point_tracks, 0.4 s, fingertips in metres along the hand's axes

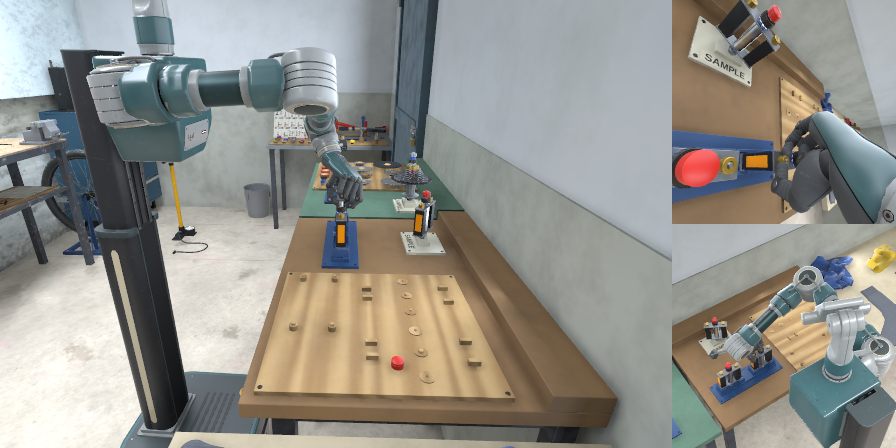R 13 -38 964, -20 97 10, 83 22 -51, 3, tips 18 33 107, 19 58 109, 7 45 62, -10 43 56, -22 42 51. Base. Camera 440, 1 -92 -38
0: (349.9, 160.9, 0.952)
1: (336.3, 207.0, 0.970)
2: (344.0, 208.9, 0.958)
3 thumb: (0.018, 0.033, 0.107)
4 index: (0.019, 0.058, 0.109)
5 middle: (0.007, 0.045, 0.062)
6 ring: (-0.010, 0.043, 0.056)
7 little: (-0.022, 0.042, 0.051)
base: (0.000, 0.000, 0.000)

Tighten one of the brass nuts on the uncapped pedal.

0: (349.5, 161.1, 0.951)
1: (334.8, 207.0, 0.971)
2: (344.8, 209.4, 0.955)
3 thumb: (0.018, 0.029, 0.107)
4 index: (0.019, 0.063, 0.109)
5 middle: (0.007, 0.044, 0.064)
6 ring: (-0.011, 0.043, 0.057)
7 little: (-0.021, 0.041, 0.052)
base: (0.000, 0.000, -0.001)
